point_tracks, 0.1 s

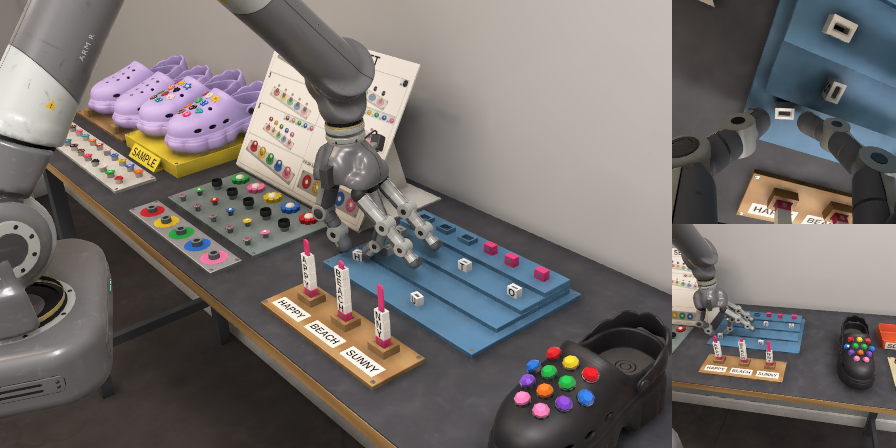R 32 30 1329, 10 89 44, 81 18 -55, 23, tips 0 -25 176, 30 125 157, 0 22 178, -30 124 157. Base. Camera 666, -7 -89 -45
0: (348.3, 172.1, 1.277)
1: (344.1, 239.0, 1.341)
2: (366.7, 244.2, 1.317)
3: (0.000, -0.025, 0.176)
4: (0.030, 0.125, 0.157)
5: (0.000, 0.022, 0.178)
6: (-0.030, 0.124, 0.157)
base: (0.000, 0.000, 0.000)

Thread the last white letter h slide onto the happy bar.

0: (348.9, 176.6, 1.280)
1: (344.6, 243.0, 1.345)
2: (367.5, 248.4, 1.321)
4: (0.030, 0.124, 0.157)
6: (-0.030, 0.125, 0.157)
